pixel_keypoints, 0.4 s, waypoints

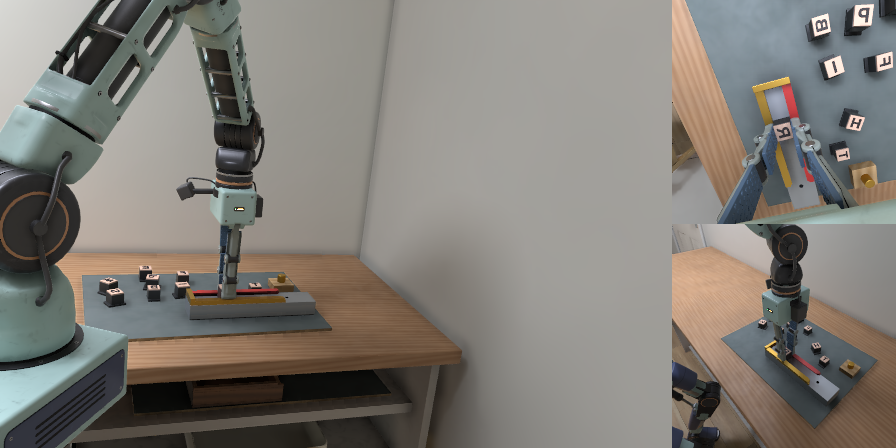R -197 108 1165, -11 96 25, -37 -28 89, 22. Camera 482, 12 -96 -25

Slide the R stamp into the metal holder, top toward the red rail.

R371491488370593491365583484
